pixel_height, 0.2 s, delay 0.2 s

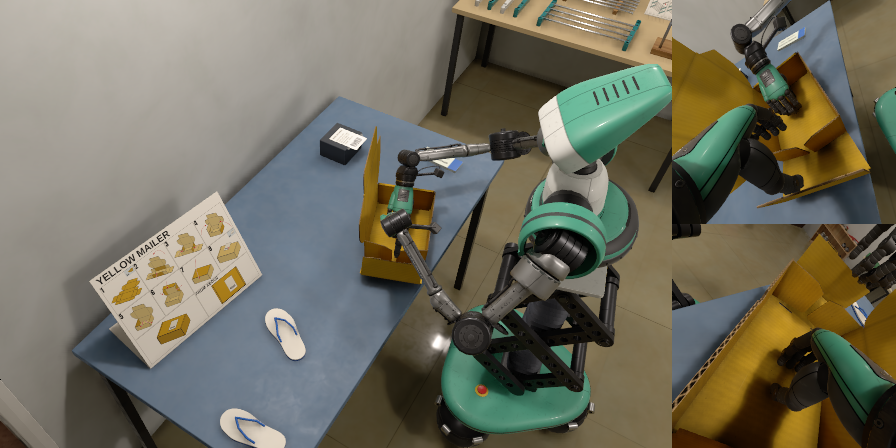R 224 1445 1304, 0 100 0, -20 0 -98, 29, tips 16 25 124, 21 68 125, 4 71 125, -13 72 122, -27 74 109. L 181 1314 1118, -1 100 0, -12 0 -99, 70, tips 15 -4 124, 21 -89 125, 4 -89 125, -13 -89 122, -28 -92 108. Base. Camera 1462, 0 74 67, 100 0 0

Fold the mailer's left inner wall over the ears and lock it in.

R403226005500500499504t499497501i500503501m500500500r500500500l500500500 L390250172529488497499t500500500i500500500m500500500r500500500l500500500 B500500500
